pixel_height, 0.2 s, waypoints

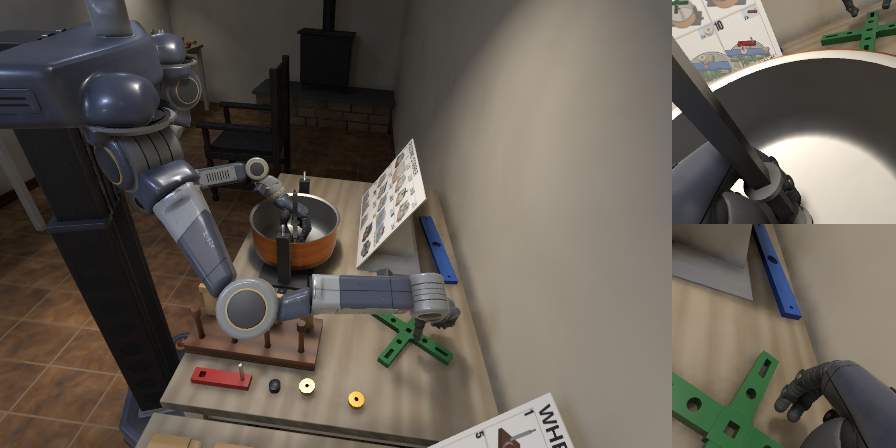R 249 641 514, 0 100 0, 64 0 77, 49, tips 15 15 124, 23 79 125, 6 78 125, -10 40 66, -21 39 60. L -83 650 839, 2 96 -28, -100 3 1, 14, tips 15 -31 124, 24 -60 125, 6 -60 125, -10 -43 56, -22 -42 50. Base. Camera 696, 4 57 82, 100 -7 0

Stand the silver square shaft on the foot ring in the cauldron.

R422332035500500500490t500505500i500495500m500495500r500500500l500500500 L294237045499500500487t500501500i500501500m500501500r500500500l500500500 B500500500
